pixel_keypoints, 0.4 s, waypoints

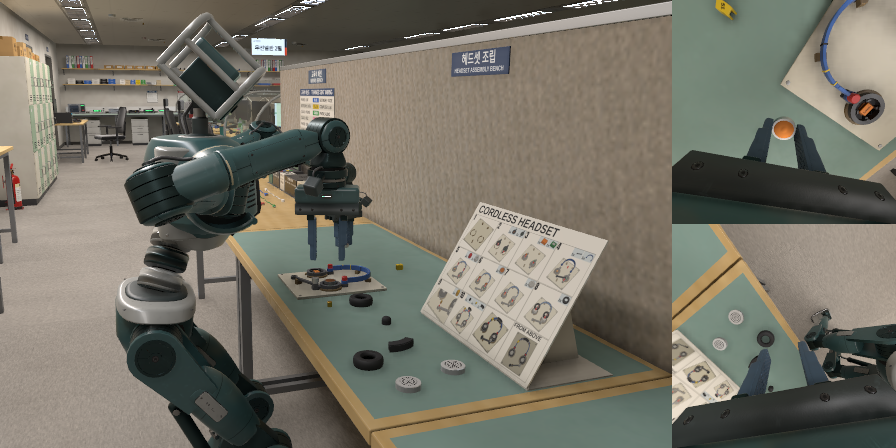R -15 52 1103, 0 98 21, -100 -1 4, 39. L 23 54 1870, 1 98 20, -78 13 -62, 30. Base. Camera 517, 0 -98 -21

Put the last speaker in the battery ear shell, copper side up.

R491443500 L484477446477540451490537442 B500500500
